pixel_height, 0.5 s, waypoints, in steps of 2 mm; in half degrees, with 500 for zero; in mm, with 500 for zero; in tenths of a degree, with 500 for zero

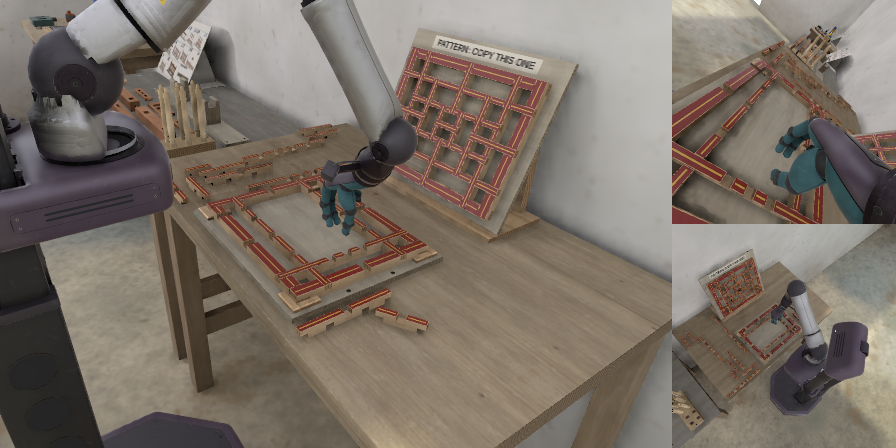R 20 492 850, 0 100 3, -57 -2 82, 24, tips 15 26 125, 24 65 126, 7 66 125, -10 40 66, -21 39 60. Base. Camera 1377, 1 50 87, 100 -3 0

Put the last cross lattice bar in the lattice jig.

R312175443500502502499t500501500i500500500m500500500l500500500 B500500500
